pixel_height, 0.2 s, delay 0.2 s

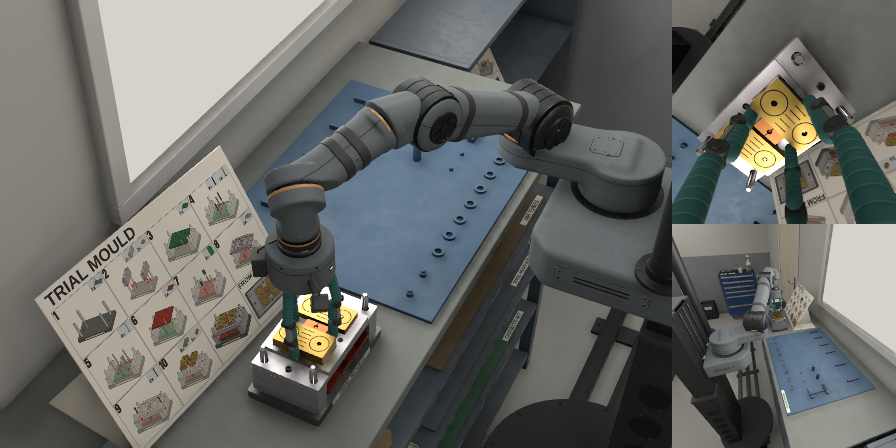R -52 1224 1101, 3 100 3, -48 4 -88, 65. Base. Camera 1331, 0 67 74, 100 1 0

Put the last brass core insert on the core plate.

R305332107500500500486 B500500500
